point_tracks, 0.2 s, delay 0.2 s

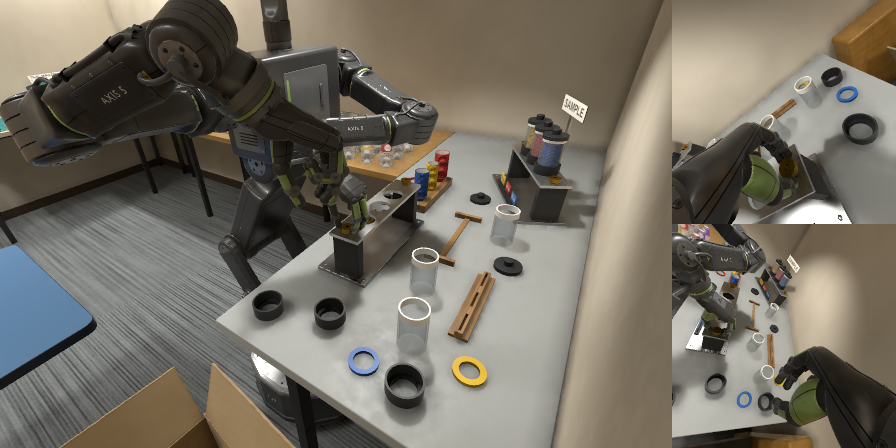R -34 -39 467, 5 85 53, 89 -28 36, 18, tips 15 30 124, 24 63 125, 6 63 125, -10 40 66, -21 39 60. L 25 3 797, 6 85 53, -83 -25 50, 26, tips 15 -26 124, 24 -67 126, 7 -67 126, -10 -40 66, -21 -39 59. Base. Camera 573, -6 -85 -53
0: (301.0, 103.0, 0.404)
1: (297.1, 197.6, 0.461)
2: (322.5, 190.7, 0.474)
3: (0.015, 0.030, 0.124)
4: (0.024, 0.063, 0.125)
5: (0.006, 0.063, 0.125)
6: (-0.010, 0.040, 0.066)
7: (-0.021, 0.039, 0.060)
10: (343.3, 176.8, 0.734)
11: (337.4, 221.8, 0.809)
12: (354.3, 226.8, 0.786)
13: (0.015, -0.026, 0.124)
14: (0.024, -0.067, 0.126)
15: (0.007, -0.067, 0.126)
16: (-0.010, -0.040, 0.066)
17: (-0.021, -0.039, 0.059)
base: (0.000, 0.000, 0.000)

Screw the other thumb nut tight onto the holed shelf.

0: (301.1, 102.9, 0.404)
1: (297.2, 197.4, 0.461)
2: (322.5, 190.6, 0.474)
10: (343.3, 176.7, 0.734)
11: (341.0, 222.7, 0.805)
12: (350.5, 225.8, 0.790)
13: (0.016, -0.045, 0.118)
14: (0.022, -0.056, 0.122)
15: (0.006, -0.056, 0.121)
16: (-0.010, -0.040, 0.064)
17: (-0.021, -0.039, 0.057)
